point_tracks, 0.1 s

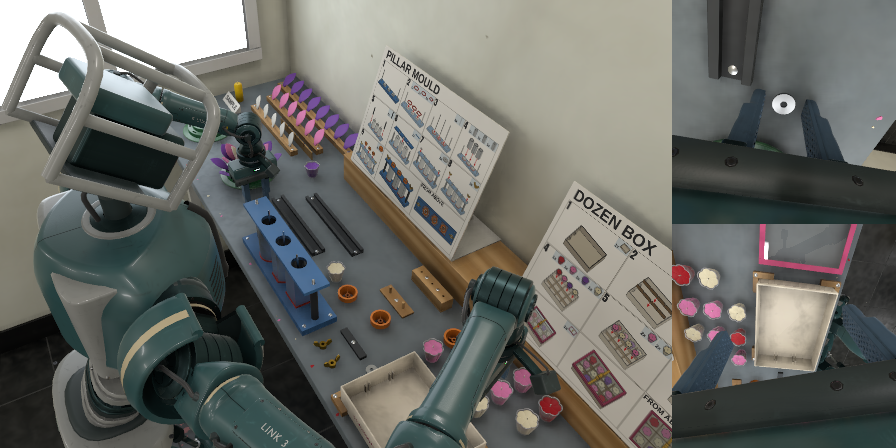R 204 244 869, 2 75 66, -66 50 -55, 110. L -200 -64 1558, 2 75 66, -88 32 -35, 38. Base. Camera 992, -1 -75 -66
0: (491.6, 342.6, 0.789)
1: (502.2, 366.1, 0.905)
2: (453.2, 426.7, 0.833)
10: (251.2, 159.1, 1.479)
11: (245.7, 201.4, 1.548)
12: (266.6, 194.3, 1.568)
base: (0.000, 0.000, 0.000)

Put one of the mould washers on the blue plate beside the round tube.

0: (491.6, 342.6, 0.790)
1: (502.1, 366.1, 0.905)
2: (453.2, 426.7, 0.833)
10: (251.2, 159.1, 1.479)
11: (252.6, 199.1, 1.554)
12: (259.8, 196.6, 1.561)
